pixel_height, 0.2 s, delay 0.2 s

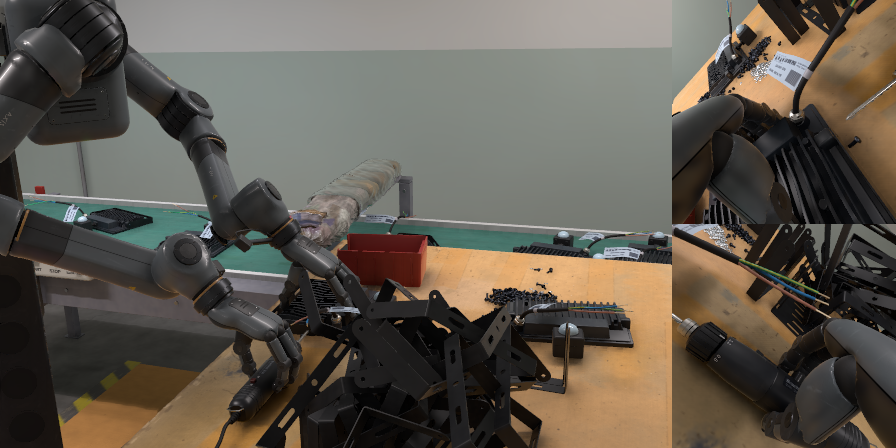R -123 571 1070, 11 99 -7, 94 -13 -32, 36, tips 16 21 123, 26 72 124, 6 73 124, -15 70 121. L -53 565 1302, 3 100 7, -95 1 33, 96, tips 16 21 117, 30 -114 120, 6 -112 123, -19 -113 118. Camera 591, -1 30 95, 100 4 0

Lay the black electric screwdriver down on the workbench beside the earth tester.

R267370028500490499485t502529491i500483496m498494498r501493498 L320308023500500501500t502492503i500508503m500504501r499502501
